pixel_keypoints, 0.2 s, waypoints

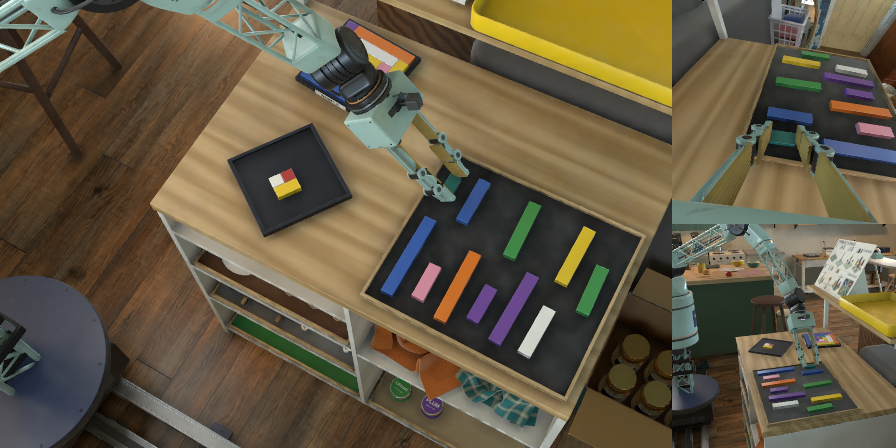R 217 -86 1673, 64 60 48, -48 80 -36, 48. Base. Camera 2293, -8 -45 -89

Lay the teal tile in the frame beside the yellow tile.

R572365490616407490602445491 B500500500
